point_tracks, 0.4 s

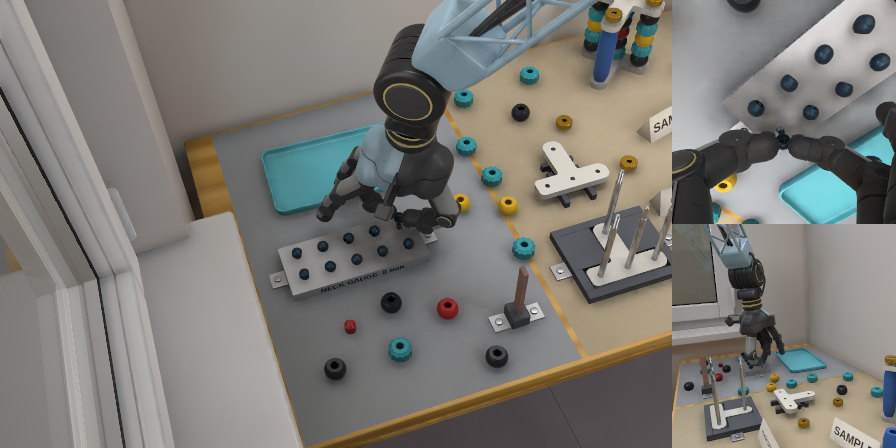R 84 -9 1149, -2 55 84, -92 -34 20, 7, tips 0 -17 159, 30 95 176, 0 14 160, -30 94 176. Base. Camera 1715, -8 -62 -78
0: (405.1, 162.4, 1.049)
1: (406.9, 219.7, 1.147)
2: (388.0, 212.9, 1.152)
3: (0.000, -0.017, 0.159)
4: (0.030, 0.095, 0.176)
5: (0.000, 0.014, 0.160)
6: (-0.030, 0.094, 0.176)
base: (0.000, 0.000, 0.000)

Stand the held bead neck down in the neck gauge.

0: (403.1, 172.3, 1.050)
1: (404.8, 222.6, 1.153)
2: (391.0, 217.6, 1.157)
3: (0.000, -0.008, 0.153)
5: (0.000, 0.001, 0.153)
6: (-0.030, 0.095, 0.176)
